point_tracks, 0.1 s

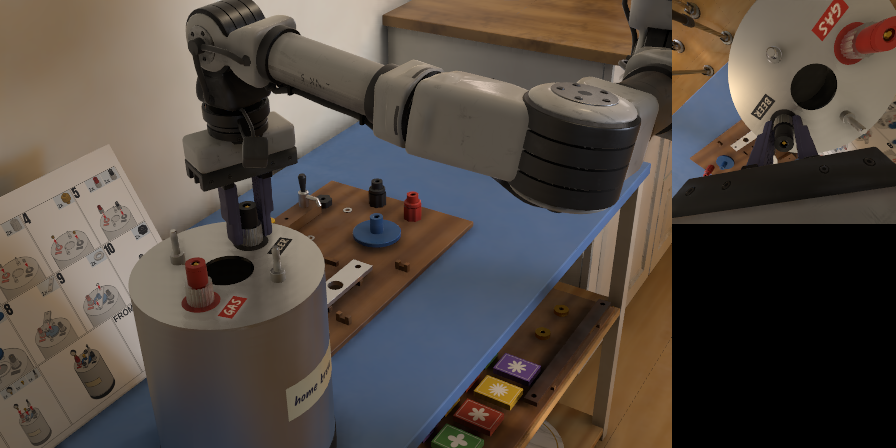R -97 4 982, 5 86 52, -86 30 -42, 25. Base. Camera 776, -5 -86 -51
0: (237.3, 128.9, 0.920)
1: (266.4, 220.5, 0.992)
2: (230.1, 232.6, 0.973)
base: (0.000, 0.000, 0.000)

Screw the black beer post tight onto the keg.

0: (239.1, 128.0, 0.922)
1: (257.6, 225.5, 0.983)
2: (239.6, 226.5, 0.983)
